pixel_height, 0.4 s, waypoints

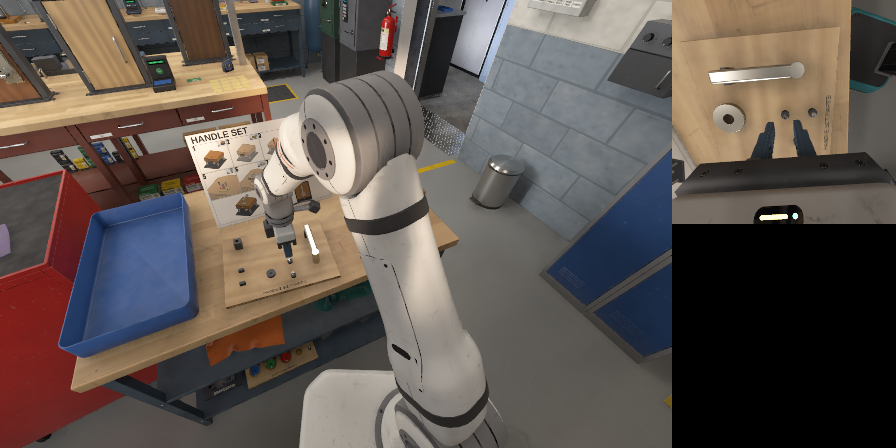R -137 602 469, 0 100 0, 32 0 -95, 26. Base. Camera 677, 0 73 68, 100 0 0

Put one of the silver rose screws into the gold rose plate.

R289256036500501501500
